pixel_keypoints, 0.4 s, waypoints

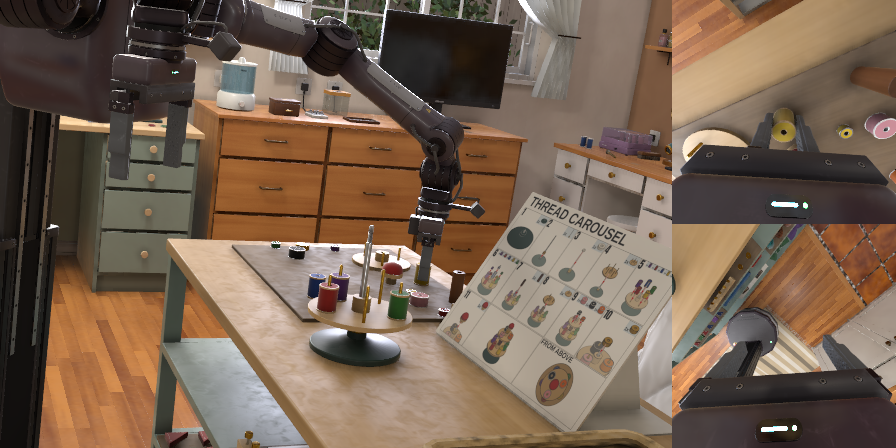R -217 -71 1120, -13 97 22, -33 17 -93, 110. L 180 99 1996, -14 97 22, -14 20 -97, 30. Base. Camera 542, 13 -97 -22

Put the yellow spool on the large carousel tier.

R321250500340398501283416501 L596470482587558490588554475 B500500500
